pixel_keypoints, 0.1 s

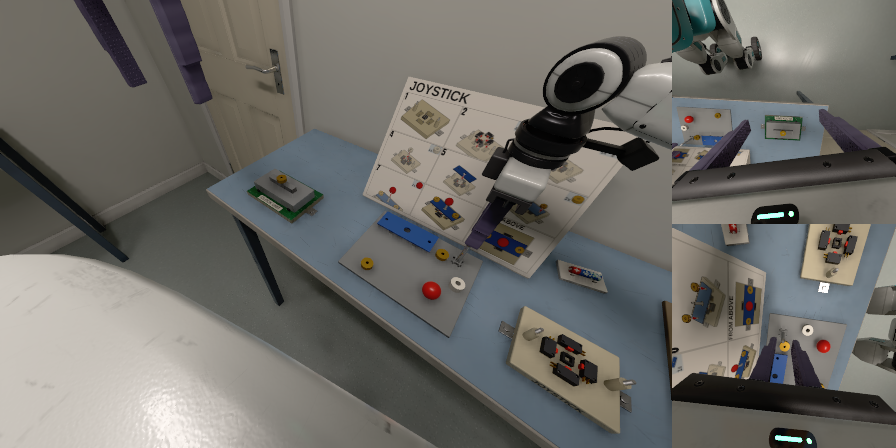R 264 20 433, 0 67 74, -63 58 -52, 28. L -241 -198 326, 0 66 75, -89 -34 30, 128. Base. Camera 444, 0 -66 -75

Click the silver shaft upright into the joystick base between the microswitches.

R674442514641505512634529513 L264116499296278499367303499
